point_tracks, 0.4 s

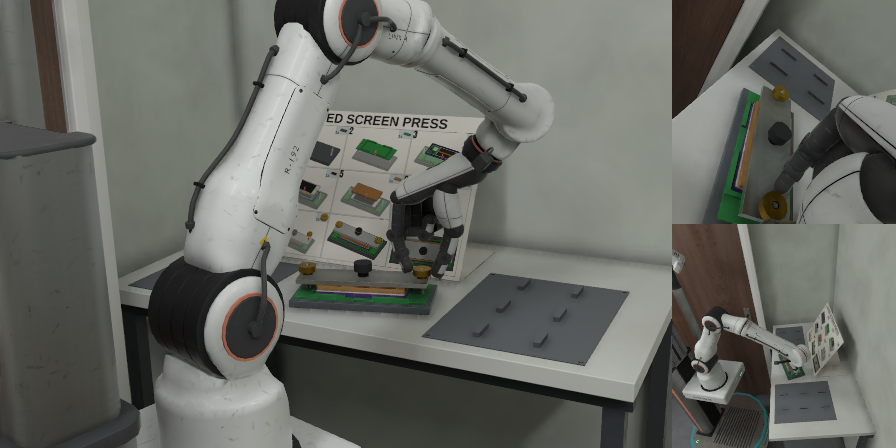R 139 64 1409, -2 95 30, -88 -16 44, 16, tips 21 40 177, 23 91 178, 9 63 98, -14 58 88, -31 57 79. Base. Camera 519, -3 -96 -27
0: (424.6, 190.8, 1.372)
1: (431.2, 264.4, 1.401)
2: (410.7, 260.4, 1.417)
3: (0.021, 0.040, 0.177)
4: (0.023, 0.091, 0.178)
5: (0.009, 0.063, 0.098)
6: (-0.014, 0.058, 0.088)
7: (-0.031, 0.057, 0.079)
base: (0.000, 0.000, 0.000)

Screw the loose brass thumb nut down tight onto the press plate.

0: (424.6, 190.7, 1.372)
1: (427.4, 263.6, 1.404)
2: (414.3, 261.1, 1.414)
3: (0.001, 0.050, 0.176)
4: (0.042, 0.082, 0.177)
6: (-0.014, 0.058, 0.089)
7: (-0.030, 0.057, 0.079)
